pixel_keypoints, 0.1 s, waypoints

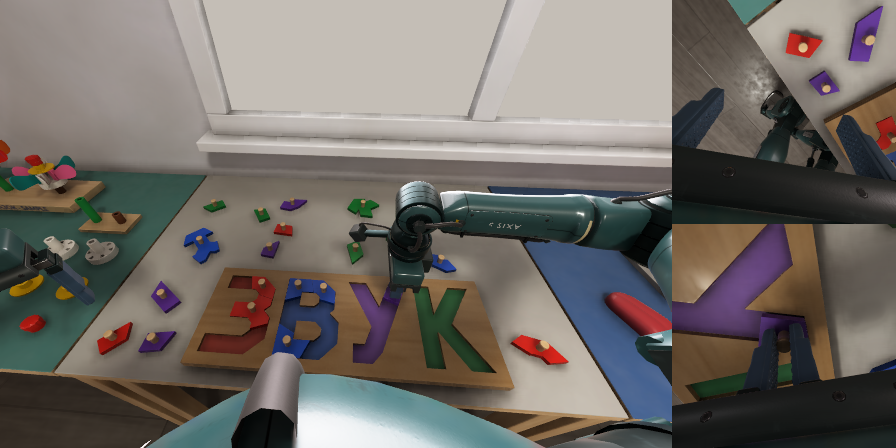R 119 128 516, 0 72 69, 10 -69 72, 13. L -398 126 332, 0 73 68, 77 -43 47, 110. Base. Camera 489, 0 -73 -69

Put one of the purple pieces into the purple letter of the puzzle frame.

R568539511557603519557590501 L115557497 B500500500
